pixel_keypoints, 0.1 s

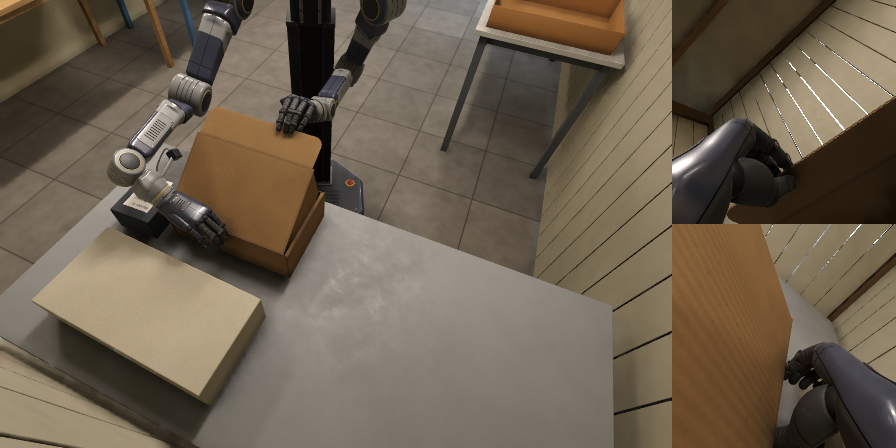R -309 24 920, 20 66 72, 89 19 -42, 58, tips 14 10 125, 20 82 125, 4 84 125, -12 84 121, -27 87 110. L -133 -235 919, -37 82 -44, 2 48 88, 0, tips 14 -40 124, 21 -53 125, 1 -53 125, -13 -54 123, -28 -52 110. Base. Camera 1642, 4 -59 -81

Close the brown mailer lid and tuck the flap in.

R353462501364509503389518500t501500500i501501500m500500500r500500500 L465316508446367503445358503t505473488i499509496m504513493r501506498l501503499 B500500500
